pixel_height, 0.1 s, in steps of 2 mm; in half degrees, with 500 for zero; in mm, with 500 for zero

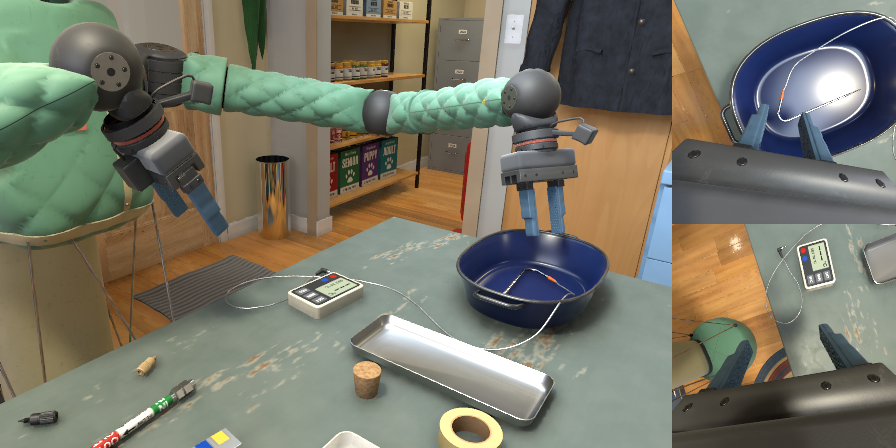R -178 218 616, 33 88 33, 71 0 -70, 86. L 335 281 753, 12 93 -35, -94 -1 -34, 40. Camera 1166, 0 35 94, 100 -1 0

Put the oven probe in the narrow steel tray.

R195213474500500500500 L545229441499500499500
